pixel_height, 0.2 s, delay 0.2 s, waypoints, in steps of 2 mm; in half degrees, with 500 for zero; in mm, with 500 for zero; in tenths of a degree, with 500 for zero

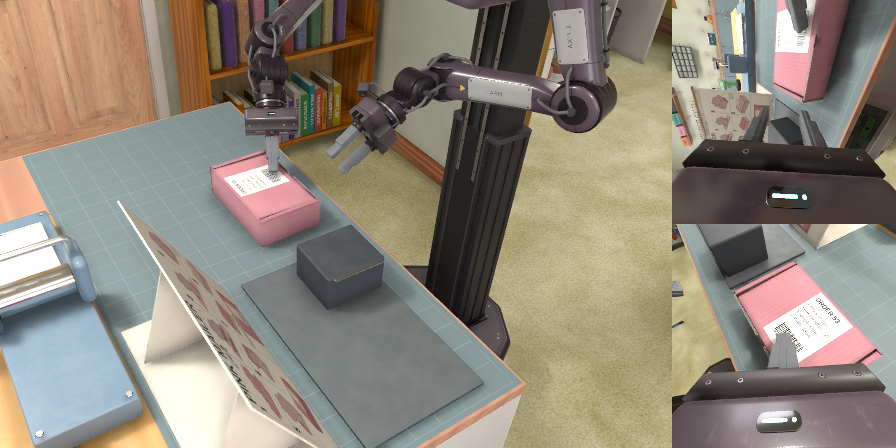R -103 773 1139, 8 70 -71, -99 0 -12, 0. L 33 709 1075, -70 53 -48, 44 85 30, 45. Base. Camera 1711, 2 63 78, 100 -4 0

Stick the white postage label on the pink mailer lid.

R268151484502500500517 L338159501500500500500 B500500500
